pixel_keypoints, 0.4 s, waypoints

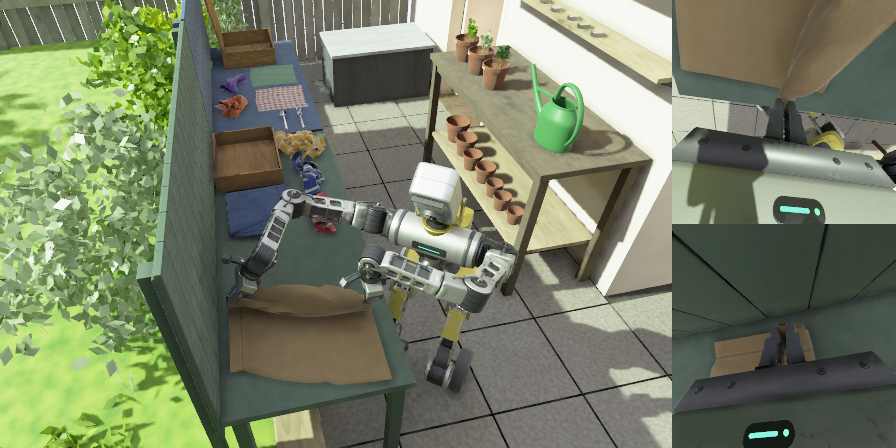R -338 236 1537, -58 69 44, -20 -65 74, 8. L 100 226 1475, 0 65 76, -21 -74 64, 4. Base. Camera 2112, -3 -75 -66

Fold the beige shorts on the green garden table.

R414589477395627481394620476 L541602471537624476538631481 B500500500
